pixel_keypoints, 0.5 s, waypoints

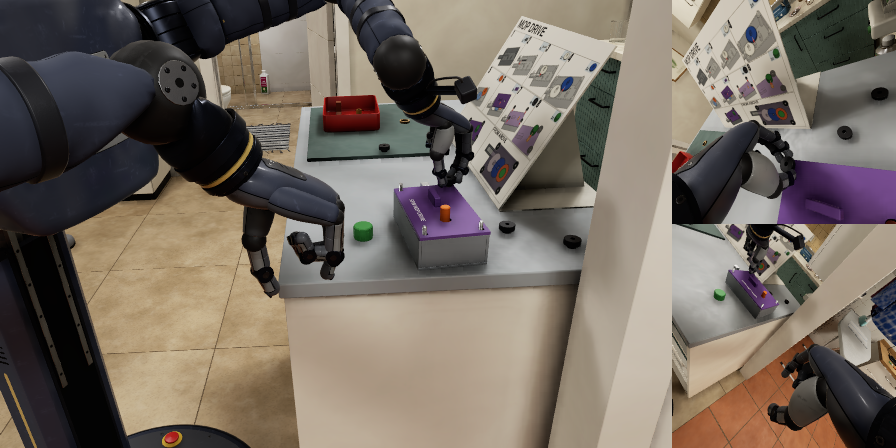R -35 50 528, 4 89 45, 90 -23 36, 27, tips 15 17 124, 15 75 125, 6 43 74, -10 41 66, -21 39 59. L 184 -78 883, 4 89 45, -76 32 -57, 15, tips 16 -32 124, 24 -62 125, 6 -63 125, -10 -40 61, -21 -40 55. Base. Camera 1286, -4 -89 -45

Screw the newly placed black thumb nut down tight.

R454401500443583502483566499t500500500i500500500m500500500l500499499 L614319502604426516616428486t501482494i498509497m500507497r500499495l500499497 B500500500
